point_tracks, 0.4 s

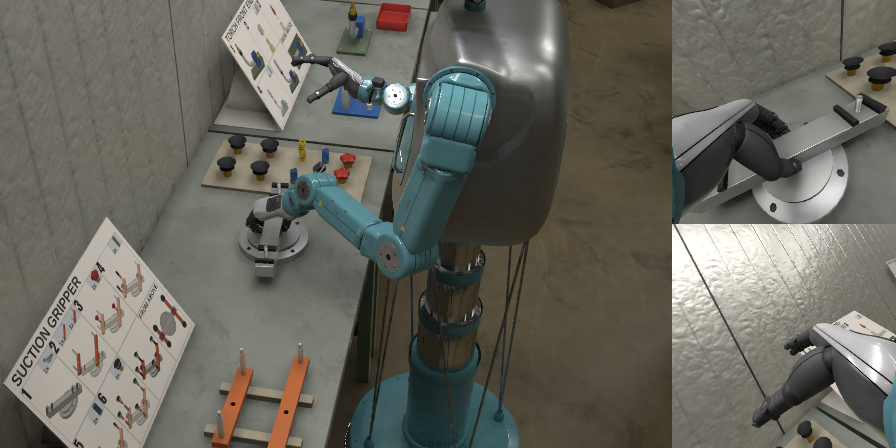R -75 -342 2120, -95 25 -18, -31 -84 44, 96, tips 15 -12 123, 21 106 124, 4 106 125. L -143 5 2025, 1 48 88, 100 4 -4, 34, tips 14 -22 124, 24 -71 126, 5 -71 126. Base. Camera 2167, 1 -78 -63
0: (351.3, 67.2, 2.142)
1: (310.6, 97.6, 2.095)
2: (296.1, 59.7, 2.145)
3: (0.015, -0.012, 0.123)
4: (0.021, 0.106, 0.124)
5: (0.004, 0.106, 0.125)
10: (267.8, 198.2, 1.920)
11: (283.8, 225.7, 2.024)
12: (259.9, 224.6, 2.026)
13: (0.014, -0.022, 0.124)
14: (0.024, -0.071, 0.126)
15: (0.005, -0.071, 0.126)
base: (0.000, 0.000, 0.000)

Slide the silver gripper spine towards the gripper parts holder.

0: (351.4, 67.1, 2.142)
1: (310.7, 97.6, 2.095)
2: (296.3, 59.7, 2.146)
10: (268.3, 197.3, 1.920)
11: (285.8, 224.9, 2.024)
12: (259.2, 223.7, 2.026)
13: (0.015, -0.019, 0.124)
14: (0.024, -0.075, 0.126)
15: (0.005, -0.075, 0.126)
